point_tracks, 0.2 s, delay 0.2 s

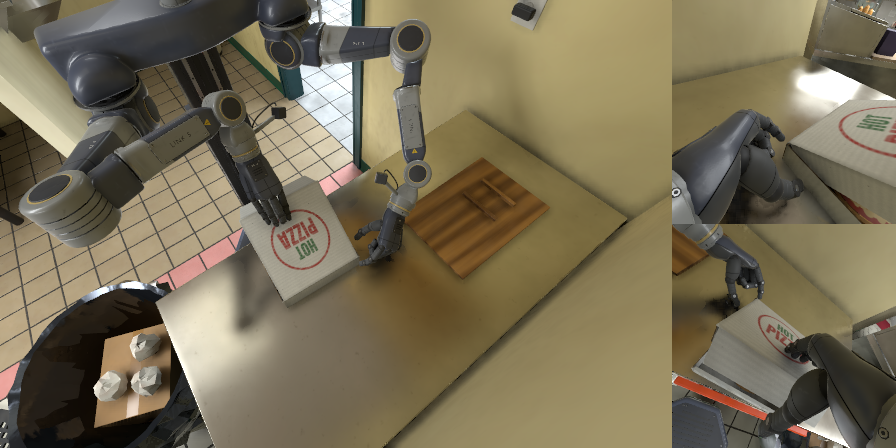R -151 -61 751, -2 40 92, 53 78 -33, 96, tips 15 -12 123, 21 106 124, 4 106 126, -13 107 122, -27 101 104. L 66 67 798, -66 45 60, -13 -86 50, 40, tips 15 -9 124, 15 -84 125, 6 -44 74, -10 -40 66, -22 -39 59. Base. Camera 1666, -6 -50 -86
0: (264.7, 171.4, 0.641)
1: (263.3, 181.2, 0.770)
2: (285.2, 216.5, 0.732)
3: (0.015, -0.012, 0.123)
4: (0.021, 0.106, 0.124)
5: (0.004, 0.106, 0.126)
6: (-0.013, 0.107, 0.122)
7: (-0.027, 0.101, 0.104)
10: (395.4, 228.3, 0.726)
11: (358.1, 238.5, 0.814)
12: (361.9, 258.9, 0.783)
13: (0.015, -0.009, 0.124)
14: (0.015, -0.084, 0.125)
15: (0.006, -0.044, 0.074)
16: (-0.010, -0.040, 0.066)
17: (-0.022, -0.039, 0.059)
base: (0.000, 0.000, 0.000)

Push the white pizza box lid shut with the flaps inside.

0: (263.0, 162.1, 0.673)
1: (267.8, 183.6, 0.798)
2: (284.9, 209.4, 0.746)
3: (0.015, -0.002, 0.125)
4: (0.021, 0.097, 0.126)
5: (0.004, 0.094, 0.125)
6: (-0.013, 0.095, 0.122)
7: (-0.027, 0.096, 0.107)
10: (393.5, 229.9, 0.726)
11: (356.4, 239.5, 0.814)
12: (360.0, 260.2, 0.783)
